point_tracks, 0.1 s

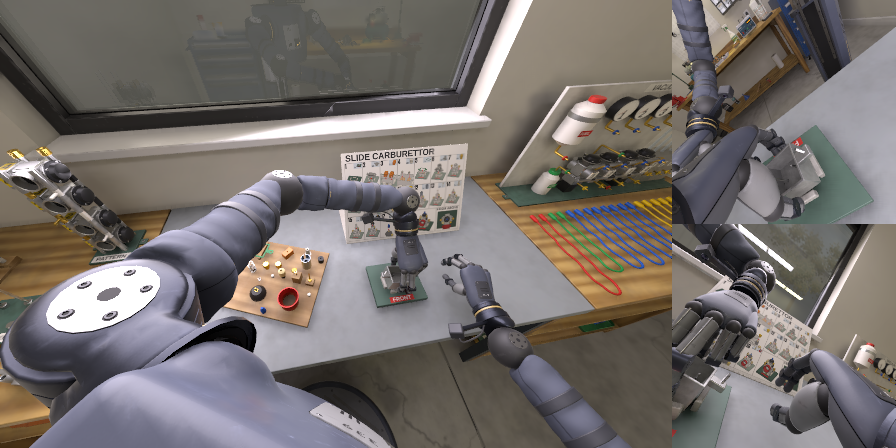R 315 132 635, -13 -6 99, 8 -100 -4, 23, tips 15 28 125, 24 66 125, 6 65 125, -10 40 66, -21 40 59. L 180 151 647, 1 68 73, -16 -72 67, 66, tips 15 -6 124, 24 -87 125, 6 -87 125, -10 -40 60, -22 -40 55. Base. Head 32 48. Camera 632, 0 -67 -74
0: (478.7, 283.0, 0.516)
1: (445.4, 276.9, 0.636)
2: (446.9, 262.1, 0.634)
3: (0.015, 0.028, 0.125)
4: (0.024, 0.066, 0.125)
5: (0.006, 0.065, 0.125)
6: (-0.010, 0.040, 0.066)
7: (-0.021, 0.040, 0.059)
10: (407.0, 250.7, 0.559)
11: (392.5, 262.8, 0.675)
12: (402.9, 288.9, 0.618)
13: (0.015, -0.006, 0.124)
14: (0.024, -0.087, 0.125)
15: (0.006, -0.087, 0.125)
16: (-0.010, -0.040, 0.060)
17: (-0.022, -0.040, 0.055)
base: (0.000, 0.000, 0.000)
head: (0.566, 0.838)

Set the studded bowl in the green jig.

0: (478.6, 283.1, 0.517)
1: (445.3, 277.0, 0.636)
2: (446.8, 262.0, 0.634)
5: (0.006, 0.066, 0.125)
10: (407.1, 250.7, 0.559)
11: (392.5, 262.7, 0.675)
12: (403.0, 289.0, 0.617)
16: (-0.010, -0.040, 0.063)
17: (-0.021, -0.039, 0.058)
